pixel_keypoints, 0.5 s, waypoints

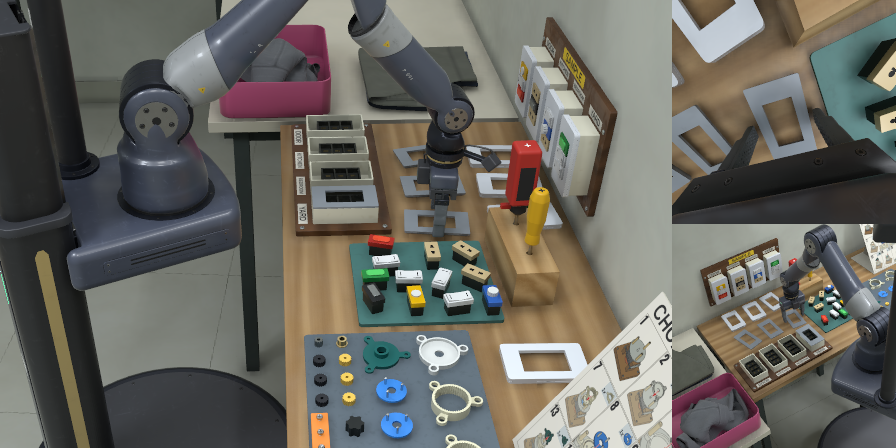R 188 -14 1623, -3 82 57, -6 57 -82, 81. Base. Camera 943, 2 -82 -58

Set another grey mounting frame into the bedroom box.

R606404500599470495601506506 B500499500
